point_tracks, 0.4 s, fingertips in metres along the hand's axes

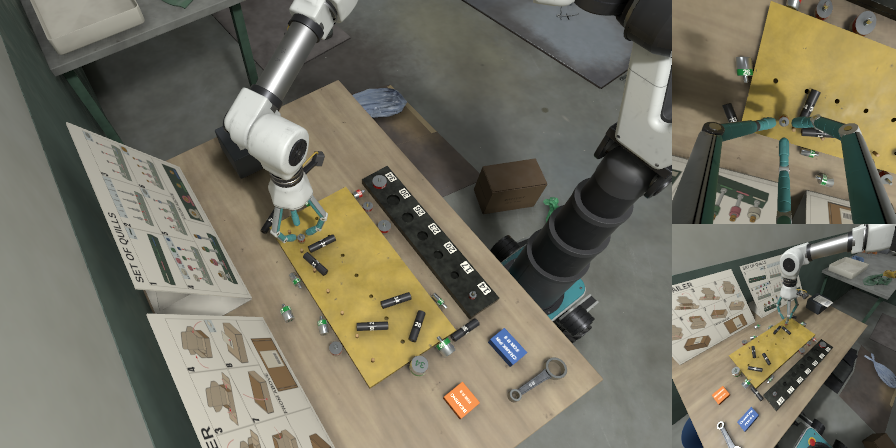R -79 13 1004, 4 49 87, 33 81 -48, 27, tips 0 -20 200, 17 10 200, -17 10 200. Base. Camera 946, -4 -49 -87
0: (291.8, 199.1, 0.900)
1: (295.3, 220.1, 1.016)
2: (301.7, 237.6, 0.993)
3 thumb: (0.000, -0.020, 0.200)
4 index: (0.017, 0.010, 0.200)
5 middle: (-0.017, 0.010, 0.200)
base: (0.000, 0.000, 0.000)

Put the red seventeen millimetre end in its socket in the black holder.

0: (293.4, 204.7, 0.918)
1: (296.6, 224.8, 1.033)
2: (302.9, 242.1, 1.011)
3 thumb: (0.000, -0.020, 0.199)
